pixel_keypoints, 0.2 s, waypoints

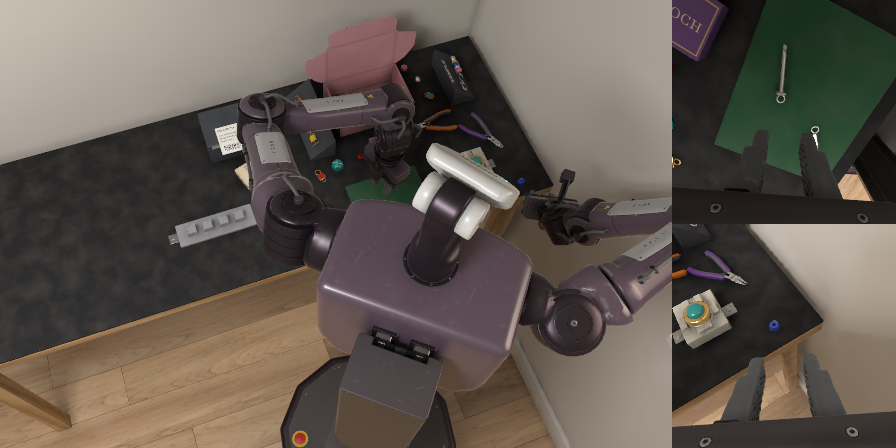R 473 -62 1588, 9 -31 95, 99 14 -5, 32. L 110 -94 1668, -6 47 88, 63 70 -34, 26. Base. Camera 1521, 2 -45 -90

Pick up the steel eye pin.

R714481500692456500714461500 L551400510 B500500500
